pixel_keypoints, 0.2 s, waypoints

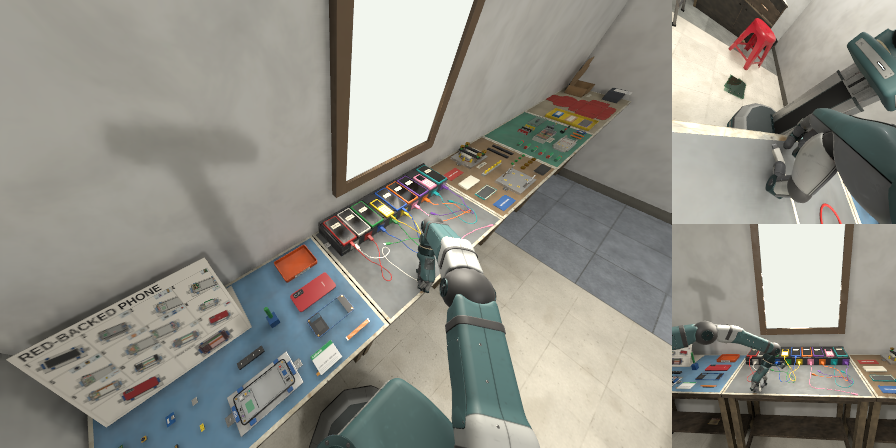R 326 230 880, -12 64 76, -6 76 -65, 13, tips 17 27 107, 18 67 108, 6 44 74. Base. Head 52 50. Camera 825, 0 -64 -77

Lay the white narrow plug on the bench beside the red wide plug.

R594564507580579511582595502t500500500i500500500m500500500 B500500500
